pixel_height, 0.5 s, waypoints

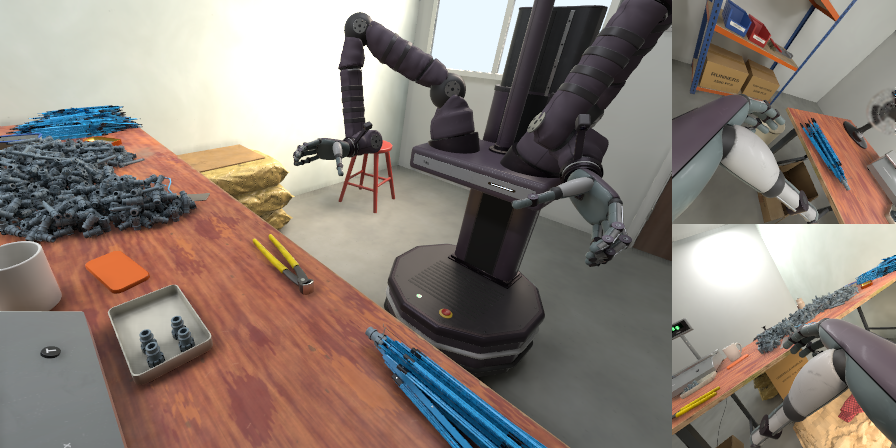R -36 334 947, -26 29 -92, -94 -28 18, 114, tips 15 -24 137, 21 109 141, 4 109 141, -13 110 136, -28 111 118. L 361 256 476, -83 34 -44, -50 -13 86, 114, tips 15 24 137, 21 -109 141, 4 -109 141, -13 -110 136, -28 -111 118. Camera 391, 2 49 87, 100 -3 0

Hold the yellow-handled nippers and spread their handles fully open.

R319168044 L551231121
